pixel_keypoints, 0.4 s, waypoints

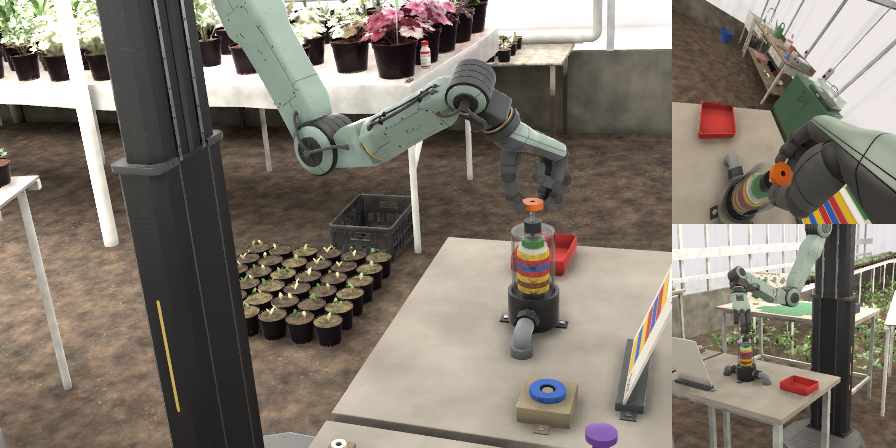R 343 -38 1544, 10 92 38, 93 -22 29, 29, tips 20 31 148, 31 79 150, 8 78 149, -13 51 67. Base. Camera 815, -9 -92 -37

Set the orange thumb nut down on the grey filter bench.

R693361498685462499702456497t502524494i499486496m500489496r500500500 B500500500
